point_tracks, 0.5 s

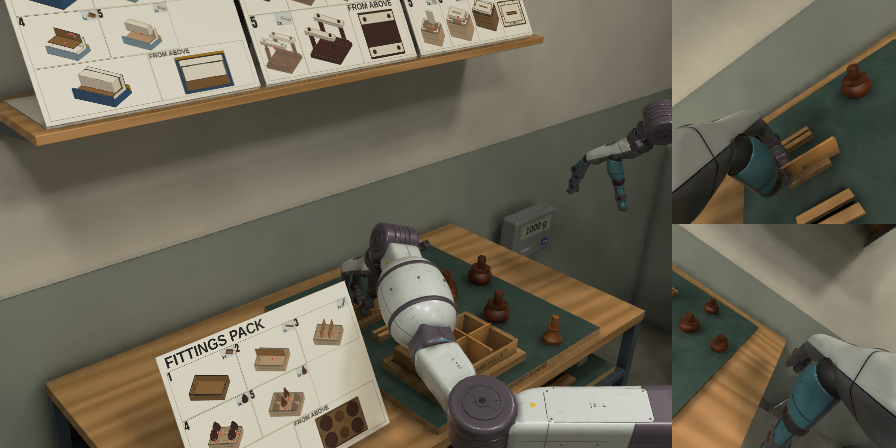R 665 -72 1961, -3 90 43, -65 -34 68, 119, tips 21 -14 152, 30 130 154, 6 130 155. L 58 196 1818, -2 90 43, 65 34 -68, 0, tips 23 -47 153, 30 -65 153, 5 -65 152. Base. Camera 1026, 3 -90 -43
0: (604.4, 150.3, 1.909)
1: (620.8, 203.5, 1.914)
2: (572.6, 186.4, 2.008)
3: (0.021, -0.014, 0.152)
4: (0.030, 0.130, 0.154)
5: (0.006, 0.130, 0.155)
10: (361.6, 261.1, 1.767)
11: (362.5, 307.6, 1.812)
12: (356.8, 304.1, 1.825)
13: (0.023, -0.047, 0.153)
14: (0.030, -0.065, 0.153)
15: (0.005, -0.065, 0.152)
base: (0.000, 0.000, 0.000)

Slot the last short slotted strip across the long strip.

0: (604.5, 150.2, 1.909)
1: (620.9, 203.4, 1.914)
2: (572.8, 186.2, 2.008)
10: (366.1, 242.6, 1.739)
11: (366.4, 290.6, 1.782)
12: (361.6, 286.8, 1.798)
13: (0.022, -0.066, 0.148)
14: (0.029, -0.056, 0.148)
15: (0.007, -0.067, 0.154)
